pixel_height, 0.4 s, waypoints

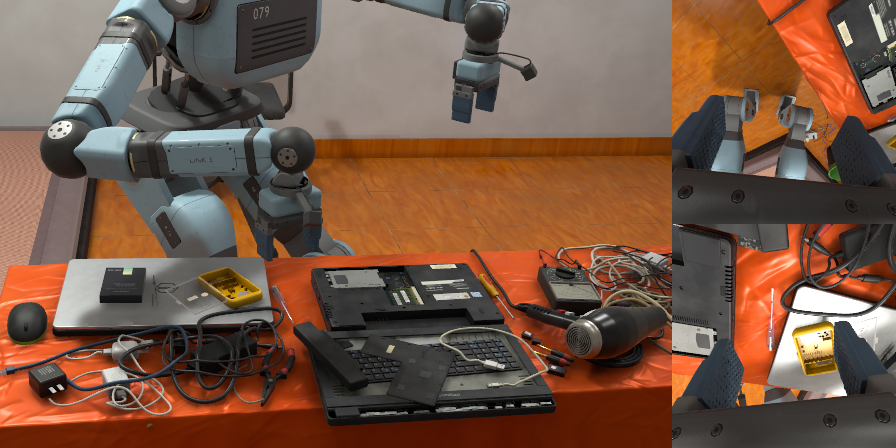R -41 683 1410, 0 100 1, -83 0 -55, 80. L 307 531 1761, 0 100 0, -56 0 -83, 94. Camera 850, 2 41 91, 100 -6 0

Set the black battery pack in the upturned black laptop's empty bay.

R303262154499507500500 L472109319
